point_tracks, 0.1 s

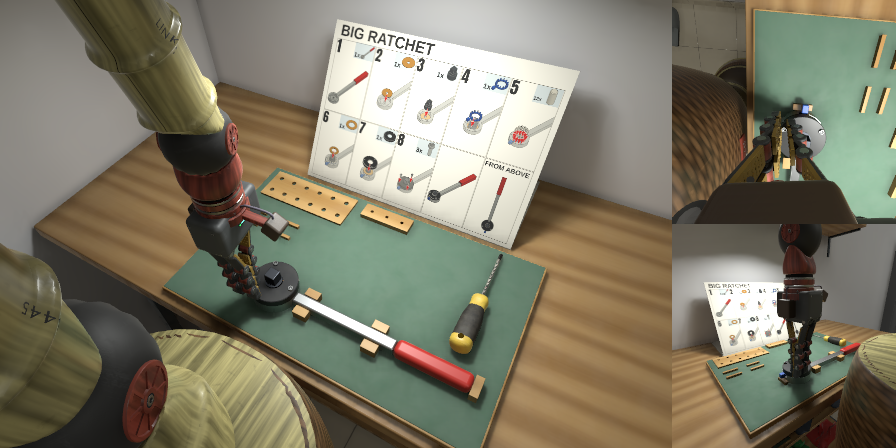R -135 90 717, 6 67 74, 40 -70 59, 7. Camera 654, -6 -66 -75
0: (229.8, 230.2, 0.628)
1: (243.0, 287.8, 0.709)
2: (252.0, 274.1, 0.726)

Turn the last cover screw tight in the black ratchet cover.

0: (230.7, 229.7, 0.629)
1: (238.5, 289.9, 0.708)
2: (257.5, 271.3, 0.729)
